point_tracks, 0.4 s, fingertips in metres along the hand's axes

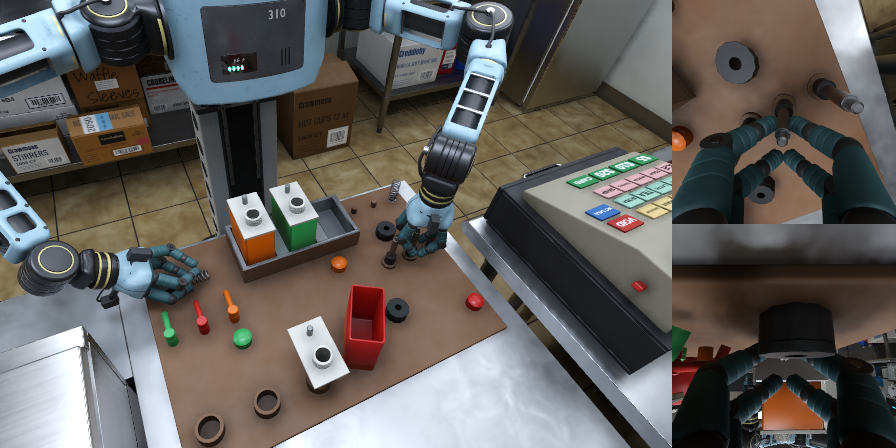R -274 94 772, 68 13 72, -46 -70 55, 15, tips 19 -16 130, 19 15 130, -19 10 128, -19 -9 128. L 161 41 828, -9 66 75, 99 10 4, 7, tips 19 11 131, 19 -13 131, -19 -8 129, -19 7 130. Base. Camera 703, 9 -65 -75
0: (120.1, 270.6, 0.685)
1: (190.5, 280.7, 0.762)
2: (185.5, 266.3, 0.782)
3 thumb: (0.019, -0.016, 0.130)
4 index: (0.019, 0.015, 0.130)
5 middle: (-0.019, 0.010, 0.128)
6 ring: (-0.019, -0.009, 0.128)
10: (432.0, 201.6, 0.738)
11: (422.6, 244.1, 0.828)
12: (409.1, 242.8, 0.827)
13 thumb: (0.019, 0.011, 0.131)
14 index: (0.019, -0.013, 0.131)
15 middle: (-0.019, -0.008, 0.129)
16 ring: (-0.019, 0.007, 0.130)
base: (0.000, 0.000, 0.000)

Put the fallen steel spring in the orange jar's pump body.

0: (119.5, 269.2, 0.682)
1: (189.2, 276.4, 0.763)
2: (186.3, 268.1, 0.774)
3 thumb: (0.019, -0.002, 0.125)
4 index: (0.019, -0.005, 0.122)
5 middle: (-0.019, -0.003, 0.123)
6 ring: (-0.019, 0.004, 0.123)
10: (432.7, 200.5, 0.735)
11: (421.4, 243.0, 0.826)
12: (411.5, 242.1, 0.825)
13 thumb: (0.019, -0.001, 0.125)
14 index: (0.019, 0.006, 0.122)
15 middle: (-0.019, 0.004, 0.123)
16 ring: (-0.019, -0.007, 0.122)
